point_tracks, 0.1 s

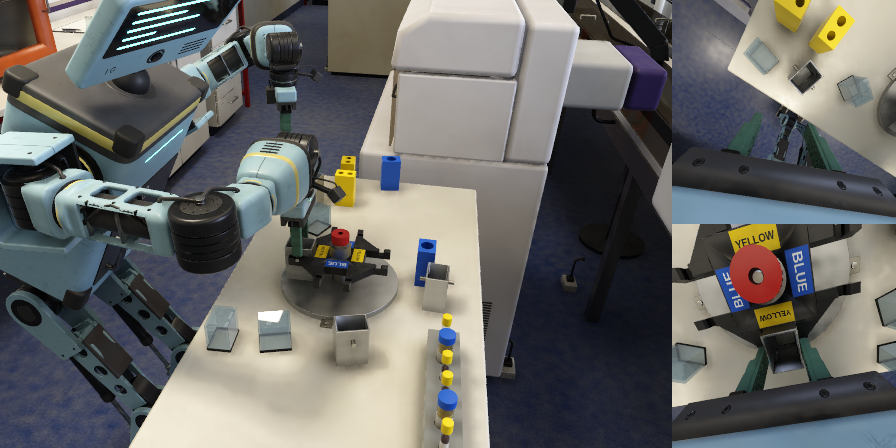R -74 41 1159, 0 86 51, -18 51 -84, 43. L -128 -238 1419, -1 86 51, 18 51 -84, 59. Base. Camera 727, 1 -86 -52
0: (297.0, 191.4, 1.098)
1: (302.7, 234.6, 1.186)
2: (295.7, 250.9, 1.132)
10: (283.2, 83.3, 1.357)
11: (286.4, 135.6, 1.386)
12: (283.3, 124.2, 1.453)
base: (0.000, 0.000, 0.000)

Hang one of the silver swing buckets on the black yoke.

0: (297.5, 192.0, 1.098)
1: (303.4, 233.5, 1.191)
2: (295.1, 253.0, 1.128)
10: (283.1, 83.2, 1.357)
11: (286.4, 135.5, 1.386)
12: (283.2, 124.1, 1.452)
